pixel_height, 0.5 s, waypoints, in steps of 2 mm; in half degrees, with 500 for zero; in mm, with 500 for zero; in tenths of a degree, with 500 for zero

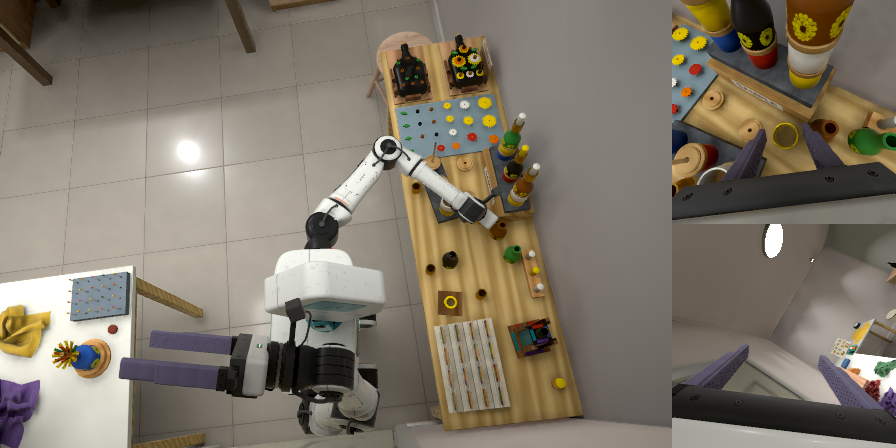R -329 671 62, -97 -24 8, -20 91 36, 128. L 338 1618 605, 32 89 32, 70 0 -72, 66. Base. Camera 1694, -10 94 33, 99 10 0

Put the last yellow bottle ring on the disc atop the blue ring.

R145352511 L480215014500501500500 B500500500
